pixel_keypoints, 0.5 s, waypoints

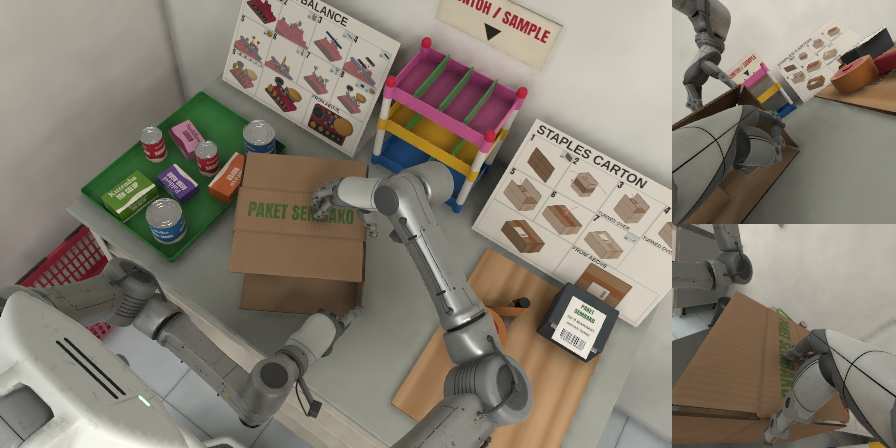R 17 -3 1172, -14 46 88, -91 -42 7, 103, tips 9 -10 133, 25 108 136, 6 111 136, -11 113 131. L -1 225 1214, 22 12 97, -55 83 2, 0, tips 27 -86 102, 31 -119 131, 5 -44 71, -11 -40 63. Base. Camera 2024, 6 -50 -86

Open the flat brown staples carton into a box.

R515453509536520506478481510t500500500i500504499m500507501r500500500 L485643521498641520503629519t500500500i500500499m500500499r500500501 B500500500
